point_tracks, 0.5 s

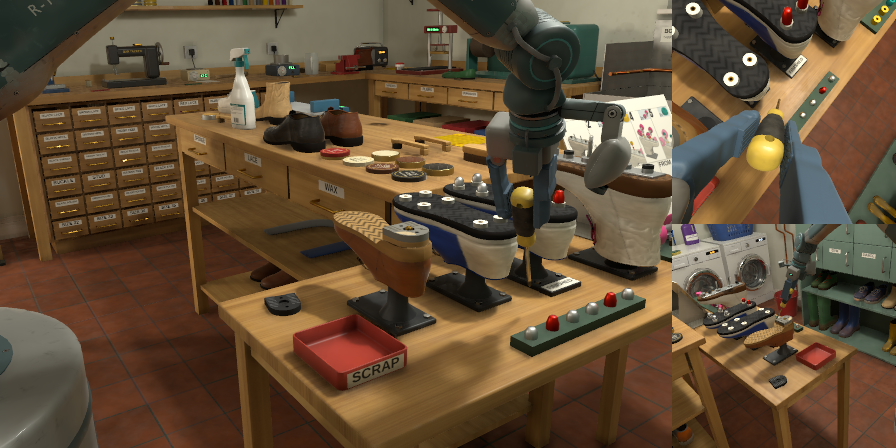R 280 -13 852, 21 76 62, 83 20 -52, 31. Camera 447, -3 -95 -31
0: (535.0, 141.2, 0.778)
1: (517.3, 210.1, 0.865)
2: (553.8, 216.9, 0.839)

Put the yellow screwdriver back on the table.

0: (533.1, 197.7, 0.798)
1: (526.2, 251.4, 0.892)
2: (550.6, 265.0, 0.863)
